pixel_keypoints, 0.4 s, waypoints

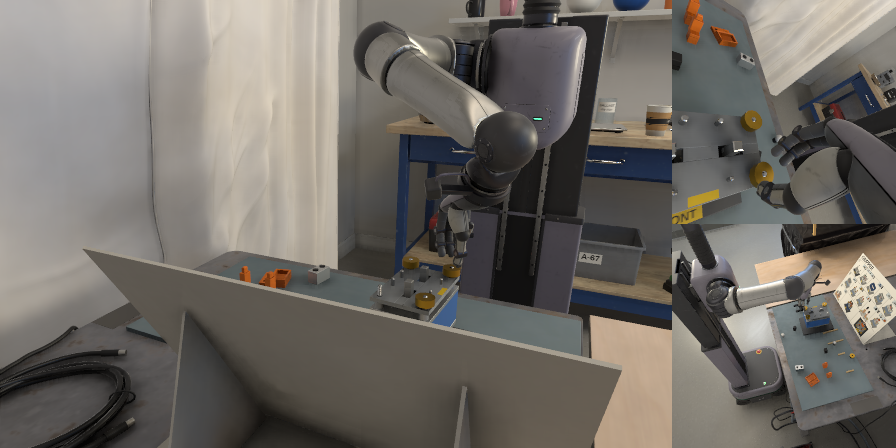R 169 44 701, 0 95 30, -14 -30 94, 27, tips 12 20 104, 20 59 106, 5 59 105, -8 34 55. Base. Camera 1146, 0 -95 -31

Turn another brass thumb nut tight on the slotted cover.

R621423500631547518596539485t500500500i500499500m500500500r500500500
